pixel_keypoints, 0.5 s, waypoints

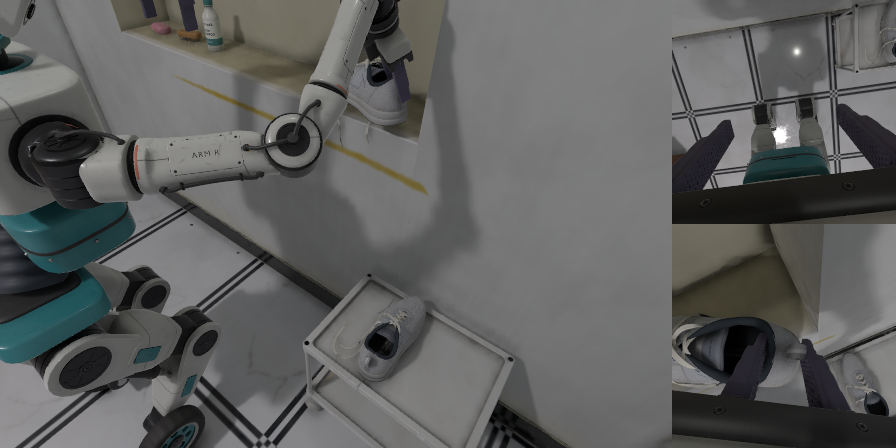R 140 -299 822, 34 37 87, 36 80 -48, 40. L -335 -416 747, -2 73 68, 79 43 -44, 128. Camera 1369, 2 -73 -68

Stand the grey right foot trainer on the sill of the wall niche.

R556229585563278570572297578 L314109500356201500313181500
